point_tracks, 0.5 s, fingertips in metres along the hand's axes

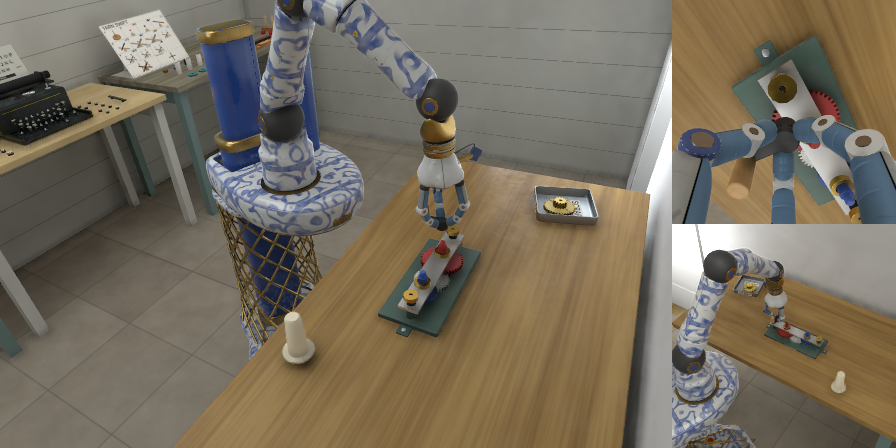R 219 -12 968, 16 83 53, -2 54 -84, 17, tips 0 -15 145, 14 9 145, -16 8 145. Base. Camera 1504, -8 -82 -57
0: (438.7, 165.1, 0.904)
1: (439.4, 212.6, 0.983)
2: (442.5, 222.0, 0.952)
3 thumb: (0.000, -0.015, 0.145)
4 index: (0.014, 0.009, 0.145)
5 middle: (-0.016, 0.008, 0.145)
base: (0.000, 0.000, 0.000)

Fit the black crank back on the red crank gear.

0: (446.2, 174.6, 0.865)
1: (441.4, 222.6, 0.947)
2: (444.2, 232.3, 0.920)
3 thumb: (0.000, 0.009, 0.130)
4 index: (-0.016, -0.009, 0.122)
5 middle: (0.015, -0.008, 0.122)
